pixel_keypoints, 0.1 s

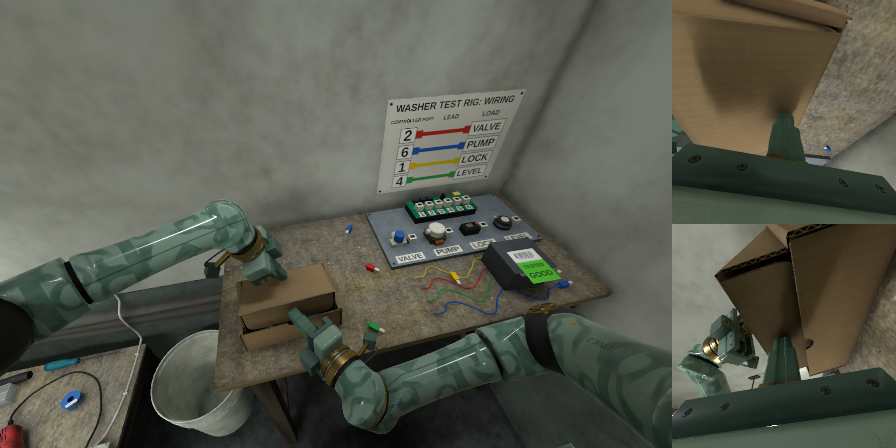R -83 188 556, -66 -43 62, 2 81 58, 0. L -126 116 627, 33 56 75, -27 -71 65, 0. Base. Head -13 42. Camera 614, 0 -74 -67

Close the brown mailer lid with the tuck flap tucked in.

R496698501458629502459641508 L416539506445570508446585500 B500500500 E501500
